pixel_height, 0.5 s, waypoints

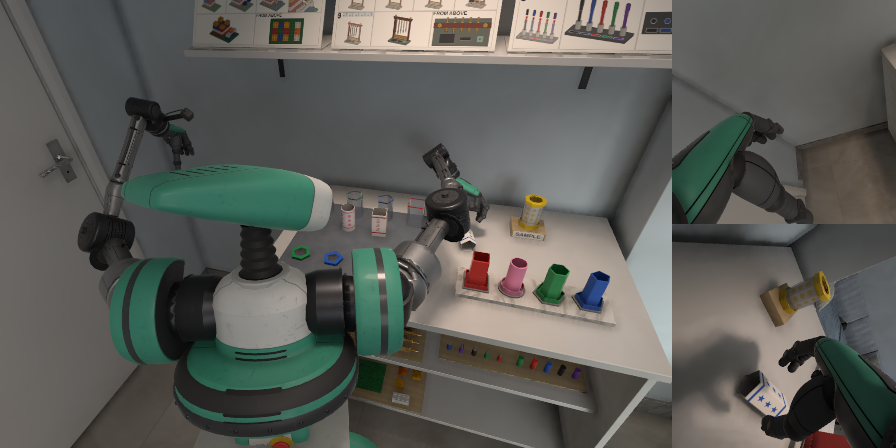R 378 707 974, -3 93 -38, 100 0 -8, 66, tips 15 7 124, 24 87 126, 7 87 125, -10 40 66, -21 39 60. L -491 497 1044, 0 100 0, 1 0 -100, 96, tips 15 12 123, 21 -106 124, 4 -106 125, -13 -107 122, -28 -104 102. Base. Camera 784, -3 59 81, 100 5 0

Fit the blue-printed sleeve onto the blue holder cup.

R464231028500501500500t500500500i500500500m500500500r500500500l500500500 L183159287 B500500500
